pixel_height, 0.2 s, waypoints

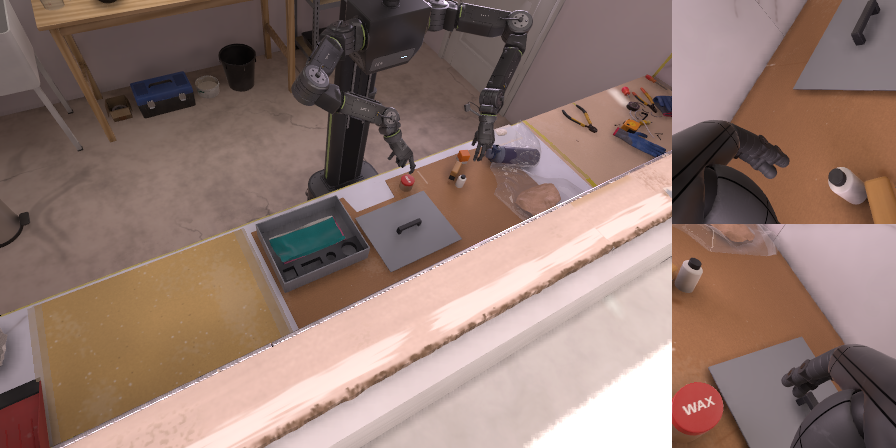R 319 1093 1025, 0 100 0, 79 0 -61, 81, tips 12 -9 104, 20 88 105, 5 88 105, -9 34 56, -18 33 50. L 624 1094 1116, 0 100 1, 4 -1 100, 71, tips 12 1 106, 20 -83 106, 5 -82 106, -8 -34 54, -18 -33 49. Base. Camera 1248, 6 83 56, 100 -7 0

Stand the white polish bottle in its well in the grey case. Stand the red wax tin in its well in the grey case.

R406165136499471500500t500501500i500499500m500499500r501500500l500499501 L471158138499524501495t500499499i500505500m500505500r500500501l501501501 B500501500
